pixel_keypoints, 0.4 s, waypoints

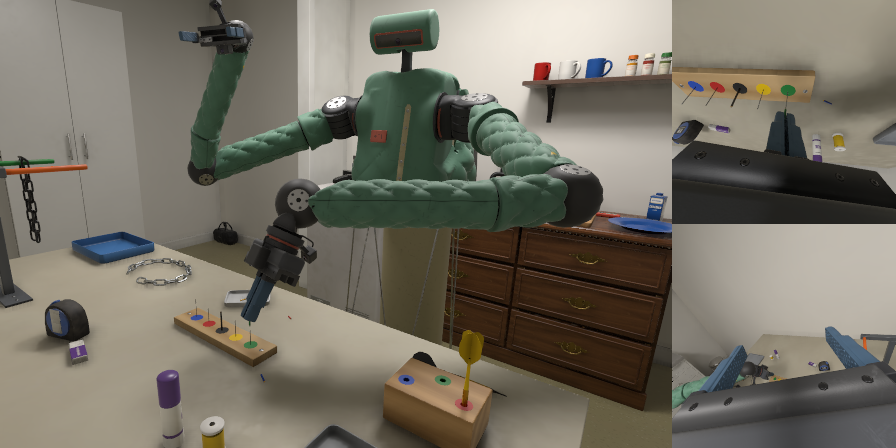R -312 -458 945, -14 40 -91, -99 1 15, 110. L -147 153 676, -40 91 -10, 63 20 -76, 2. Camera 1210, 2 -97 -24

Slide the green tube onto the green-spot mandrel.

R390219500396212500346219500 L443548505417645508412640502
